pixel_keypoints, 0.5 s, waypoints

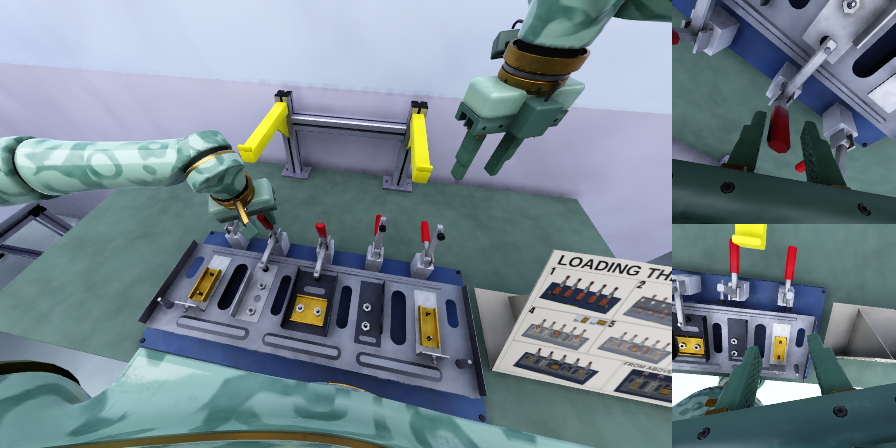R 216 -86 344, 2 61 79, 99 -14 8, 46. L -169 -6 510, 5 39 92, -97 25 -5, 36. Base. Head 10 52. Camera 589, 0 -62 -79

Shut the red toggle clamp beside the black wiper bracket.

R572372889554449821587440779 L390436394406488418431478418 B500500500
